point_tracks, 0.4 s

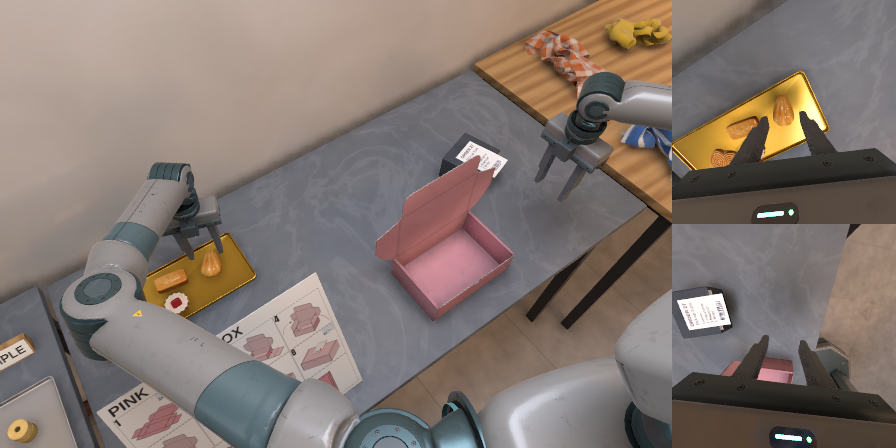R 489 -87 1098, 3 56 83, 58 67 -47, 56. L -311 62 1152, 3 56 83, 97 -22 11, 57. Base. Camera 1057, -2 -56 -83
0: (571.2, 148.4, 0.999)
1: (538.2, 174.2, 1.116)
2: (564.6, 195.5, 1.081)
10: (190.0, 220.6, 1.053)
11: (220.3, 245.5, 1.157)
12: (187.9, 252.8, 1.148)
base: (0.000, 0.000, 0.000)

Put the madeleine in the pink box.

0: (571.5, 148.5, 0.998)
1: (538.5, 174.3, 1.116)
2: (564.9, 195.6, 1.080)
10: (191.5, 223.4, 1.063)
11: (221.1, 247.7, 1.167)
12: (188.8, 254.7, 1.158)
